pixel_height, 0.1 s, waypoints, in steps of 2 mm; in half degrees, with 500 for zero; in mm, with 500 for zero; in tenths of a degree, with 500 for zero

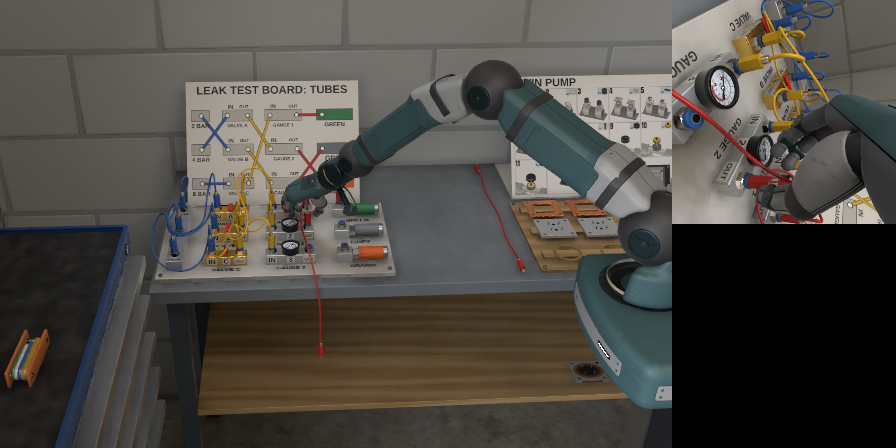R -61 907 1554, 4 85 52, -100 -1 9, 28, tips 15 26 124, 24 71 126, 6 67 125. Base. Camera 1797, 0 52 86, 100 0 0

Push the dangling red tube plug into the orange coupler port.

R305194470500501499499t500500500i500497500m500500500
